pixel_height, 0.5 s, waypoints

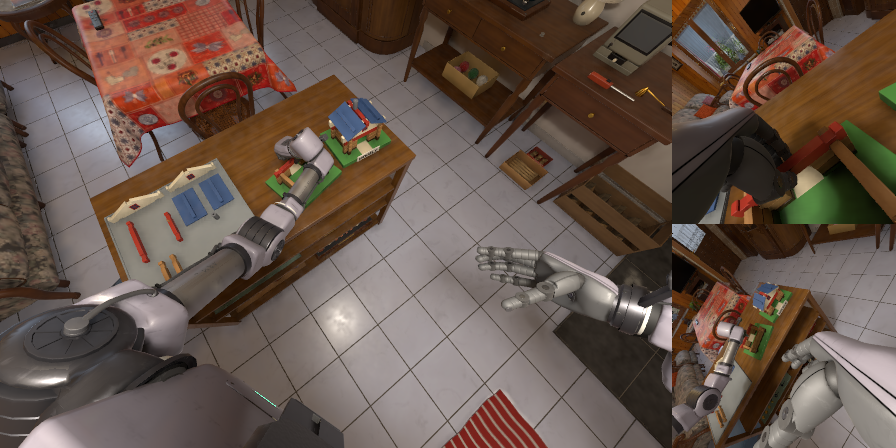R 270 410 65, -94 33 -3, 18 59 79, 96, tips 15 -12 123, 26 105 124, 5 106 125, -16 106 122, -40 102 103. L -159 746 551, -6 100 2, 70 5 -71, 8, tips 15 -34 124, 21 -58 125, 5 -57 125, -12 -42 56, -28 -40 51. Base. Head 30 69. Camera 838, 0 93 36, 100 0 0

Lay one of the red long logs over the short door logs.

R495276427t500500500r500500500 L293158091500500500504t500502499i500499500m500498500r500501500l500500501 B500500500
